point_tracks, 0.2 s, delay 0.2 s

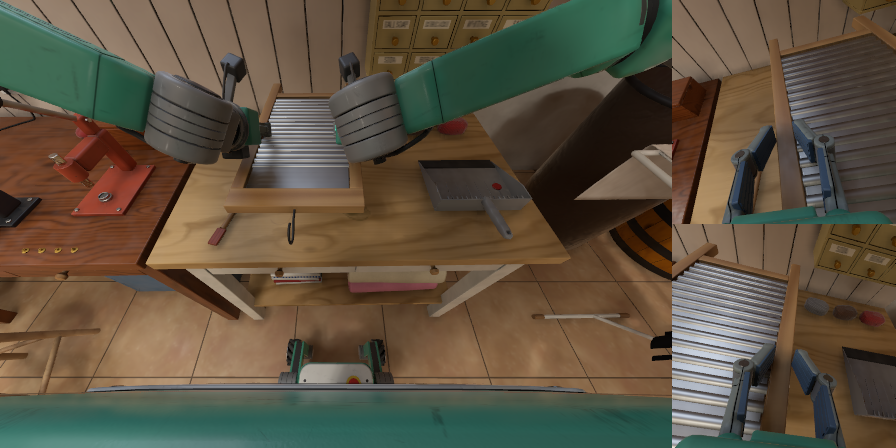R 35 -190 453, 0 -35 94, 100 0 1, 23. L -163 -189 453, 0 -35 94, 100 1 1, 23. Base. Head 0 55. Camera 497, 0 -57 -82
0: (358.6, 125.6, 0.341)
1: (341.9, 129.0, 0.453)
2: (363.0, 129.0, 0.453)
10: (228.2, 125.9, 0.341)
11: (265.1, 129.6, 0.453)
12: (244.0, 129.4, 0.453)
base: (0.000, 0.000, 0.000)
head: (0.001, 0.959)

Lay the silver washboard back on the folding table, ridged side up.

0: (352.3, 134.0, 0.411)
1: (344.0, 135.1, 0.523)
2: (352.6, 135.1, 0.523)
10: (244.2, 134.5, 0.411)
11: (267.9, 135.7, 0.524)
12: (259.3, 135.6, 0.523)
